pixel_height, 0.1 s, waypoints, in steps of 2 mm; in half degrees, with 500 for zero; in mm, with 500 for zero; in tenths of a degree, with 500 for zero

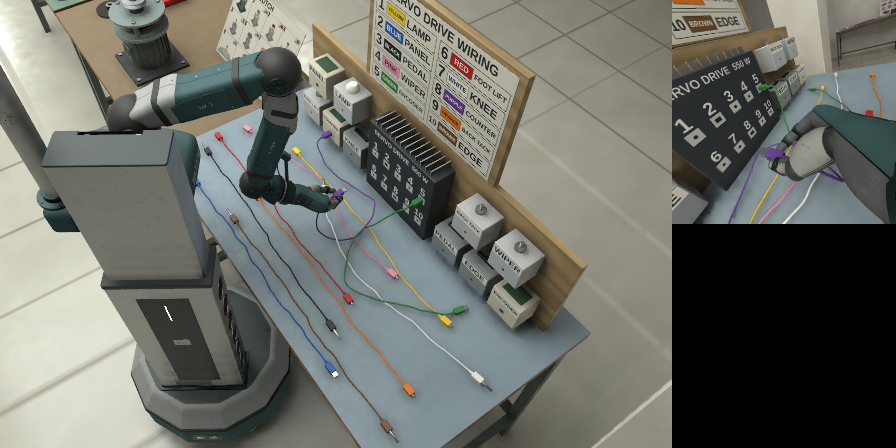R 2 1246 1021, 58 53 62, 69 8 -72, 5, tips 15 33 124, 16 60 125, 7 45 64. Base. Camera 2158, 0 80 59, 100 0 0

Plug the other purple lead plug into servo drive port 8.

R335194456500498500495t501506498i501493498m500500500 B540498437
